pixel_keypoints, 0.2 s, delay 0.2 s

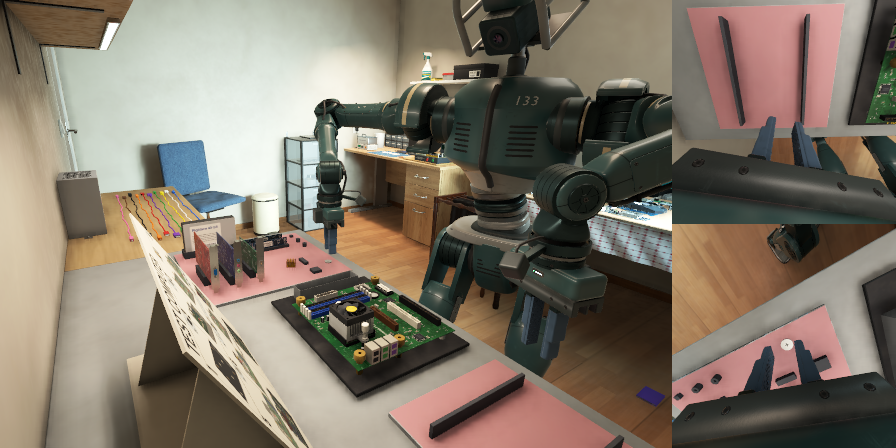R -15 64 1078, 1 95 30, 29 29 -91, 30. L 277 160 527, 0 95 31, -29 -29 91, 24. Base. Camera 443, 1 -95 -31

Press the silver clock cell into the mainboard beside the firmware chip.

R491485503 L717553500
